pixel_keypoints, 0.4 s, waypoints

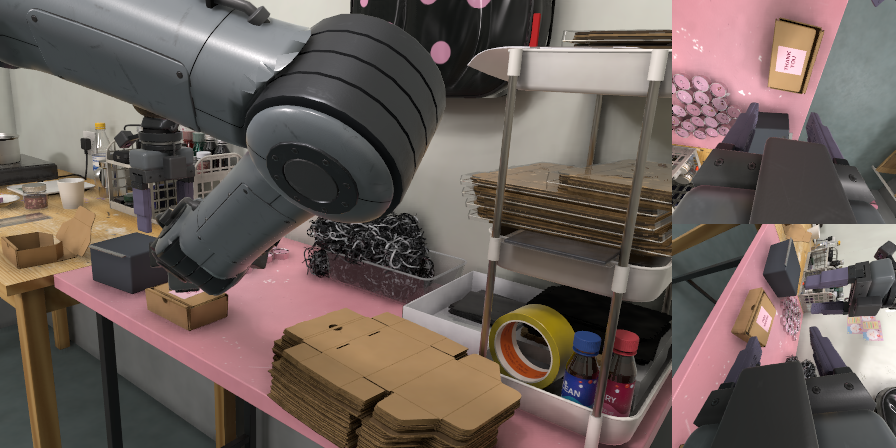R -226 49 837, -30 12 95, -9 -99 9, 70. L -292 -7 974, -3 96 26, -64 18 -74, 70. Base. Camera 415, 3 -96 -27

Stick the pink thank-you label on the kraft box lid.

done
